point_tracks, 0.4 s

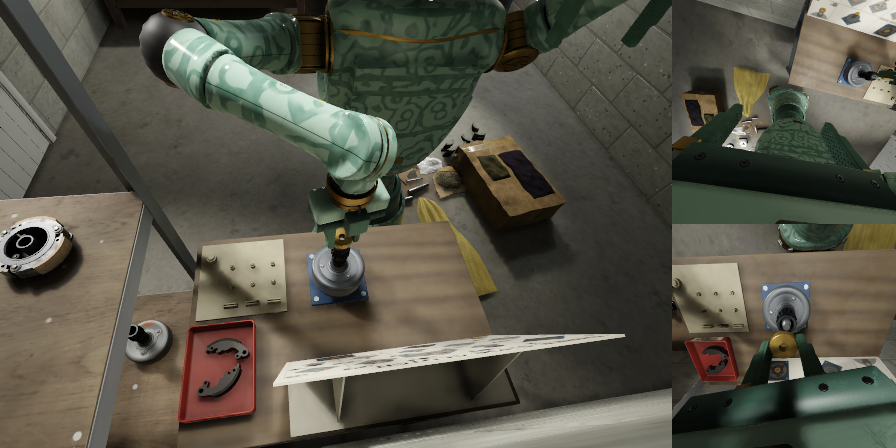R 11 23 567, -7 55 83, 94 -24 24, 35. L 353 -256 445, -6 58 81, -99 8 -13, 110. Base. Camera 1527, 6 -56 -83
0: (349.0, 192.7, 0.467)
1: (326.4, 240.2, 0.560)
2: (356.2, 232.4, 0.574)
10: (674.4, -83.8, 0.348)
11: (551.5, 34.8, 0.437)
12: (636.1, 34.5, 0.454)
base: (0.000, 0.000, 0.000)

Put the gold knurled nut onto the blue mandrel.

0: (353.8, 193.4, 0.469)
1: (340.5, 238.7, 0.566)
2: (351.2, 235.4, 0.571)
10: (674.1, -84.2, 0.348)
11: (551.2, 34.4, 0.437)
12: (635.7, 34.2, 0.454)
